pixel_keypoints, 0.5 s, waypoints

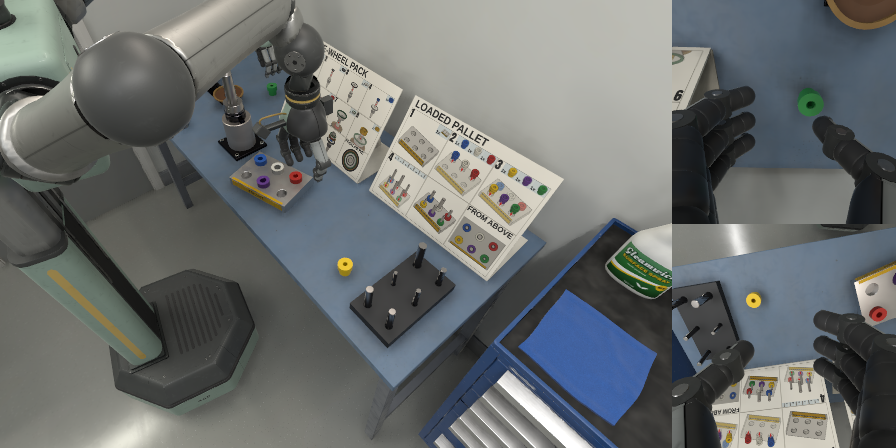R -55 -119 781, 0 63 78, -58 -63 51, 50, tips 0 -35 145, 23 33 146, 0 33 147, -23 33 146. L -237 -546 1363, -1 63 78, -60 -63 50, 48, tips 0 34 145, 23 -32 146, 0 -32 146, -23 -33 146. Base. Camera 1667, 0 -62 -78

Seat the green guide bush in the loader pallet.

R467333501480422502463396499t500500500i500500500m500500500r500500500 L430233564428273561440287560t500500500i500500500m500500500r500500500 B500500500
